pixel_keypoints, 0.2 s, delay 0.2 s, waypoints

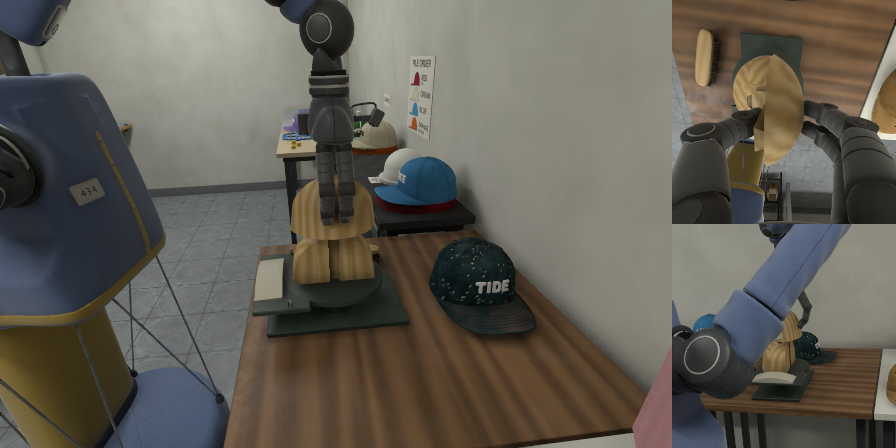R -4 -32 609, 3 91 41, 12 41 -91, 45, tips 0 -36 176, 15 30 178, -15 33 178. Base. Camera 469, -3 -90 -42

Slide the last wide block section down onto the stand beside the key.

R494364497494462487498479509t500517496i500487496m500486497 B500500500
